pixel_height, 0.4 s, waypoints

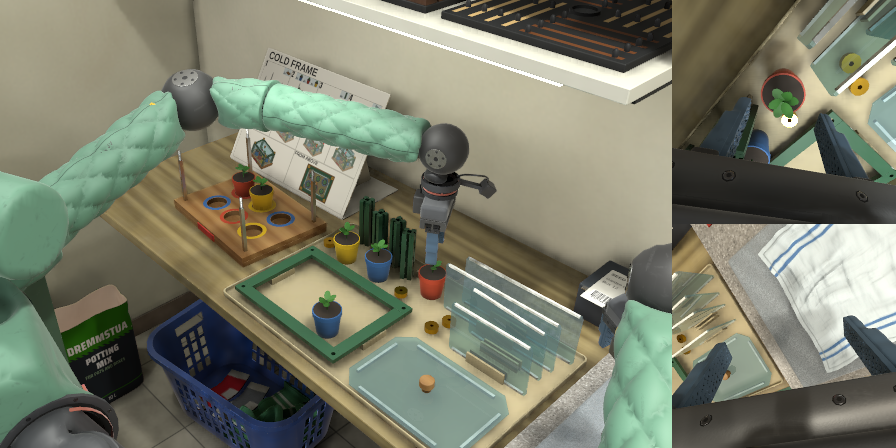R 379 673 674, 15 94 31, 39 23 -89, 110. L 185 802 1142, 0 100 0, -30 0 -95, 63. Base. Camera 920, 0 55 84, 100 0 0

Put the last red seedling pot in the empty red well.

R636374247 L432273054500500500505 B500500500
